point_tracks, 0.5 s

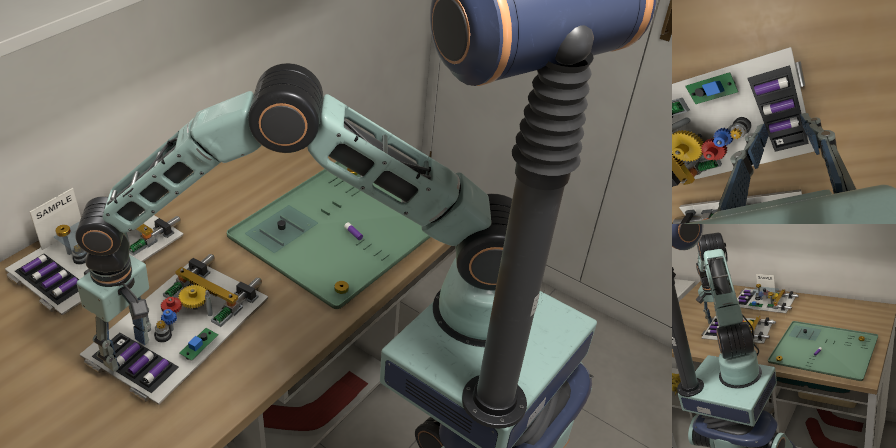R -363 210 1345, -6 74 67, -56 53 -64, 60. Base. Camera 1068, 0 -77 -64
0: (115.6, 297.9, 1.264)
1: (141.3, 330.5, 1.370)
2: (107.5, 359.8, 1.319)
base: (0.000, 0.000, 0.000)

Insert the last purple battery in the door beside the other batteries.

0: (135.9, 256.7, 1.248)
1: (163.7, 294.3, 1.351)
2: (124.6, 318.4, 1.308)
